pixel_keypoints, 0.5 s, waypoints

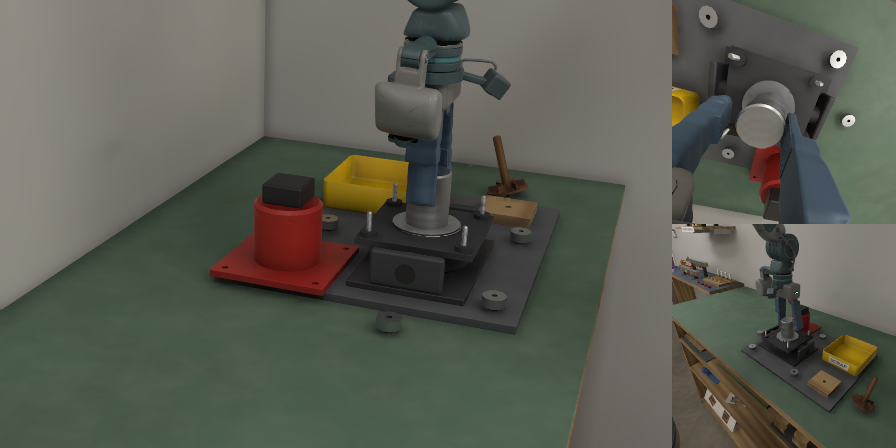R 98 -35 1157, -4 93 36, -32 33 -89, 62. Camera 488, 4 -93 -36

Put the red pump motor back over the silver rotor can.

R593247484594391486576420485
